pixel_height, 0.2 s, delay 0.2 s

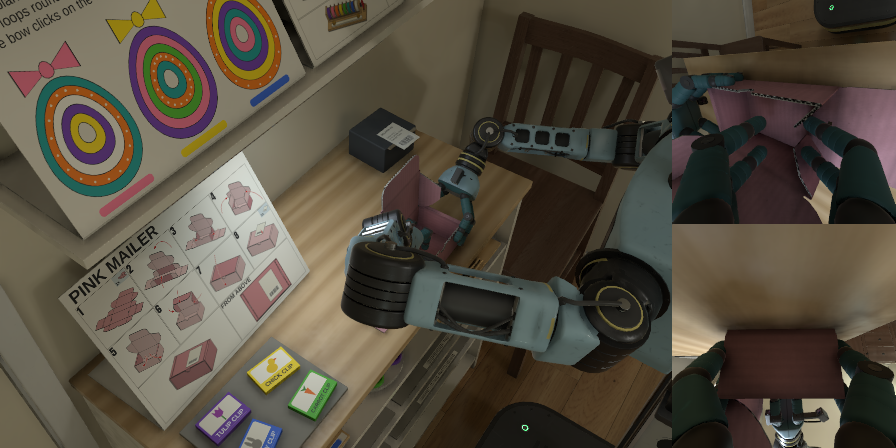R 207 1031 956, -48 58 -66, 81 0 -59, 101, tips 19 -62 130, 19 56 132, -19 54 132, -19 -64 130. L 142 1012 867, 28 82 50, -51 57 -65, 37, tips 19 28 131, 19 -26 131, -19 -27 131, -19 27 131. Base. Camera 1066, 0 73 68, 100 1 0

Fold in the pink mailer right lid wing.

R436226032500500500485t499532503i501449496m501450496r501532505 L407245055505499506499t500499501i500499499m500500500r500499500 B500500500
